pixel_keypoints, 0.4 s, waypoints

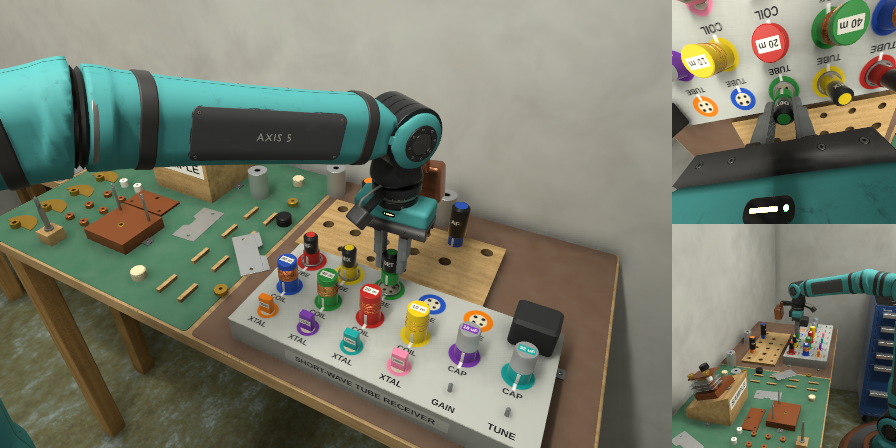R 87 59 752, 1 81 59, -88 -27 38, 23. Camera 598, -1 -81 -59

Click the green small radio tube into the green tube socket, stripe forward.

R557463503559561509547556497
